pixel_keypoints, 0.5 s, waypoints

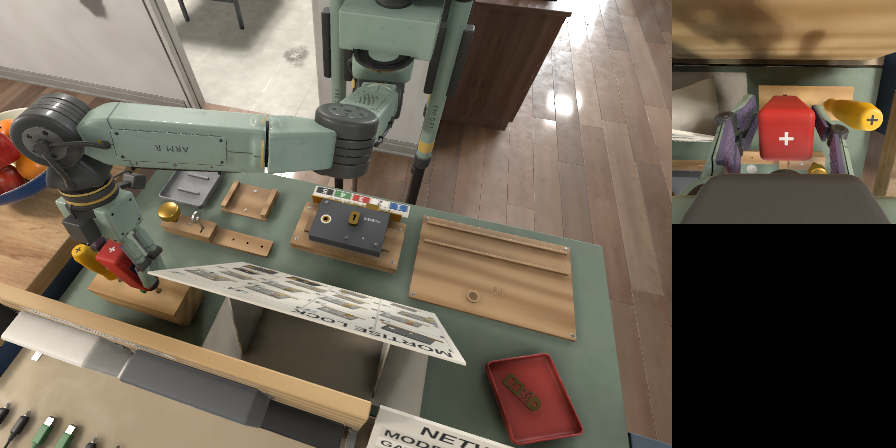R -340 71 577, -3 75 67, -96 -21 18, 70. Base. Camera 687, -2 -54 -84

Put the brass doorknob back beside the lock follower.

R286438554336526557293509555 B500500500
